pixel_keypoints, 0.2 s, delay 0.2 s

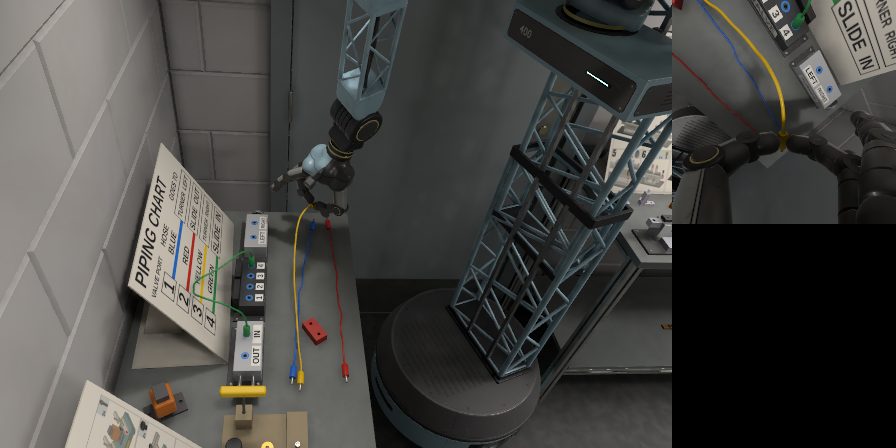R -55 -48 1220, -35 61 71, -75 -63 18, 6, tips 0 -17 158, 30 95 176, 0 13 159, -30 94 176. Camera 955, 9 -72 -68

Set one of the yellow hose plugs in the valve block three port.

R494415468469472459465463460t500510494i500501499m500485492r500501500
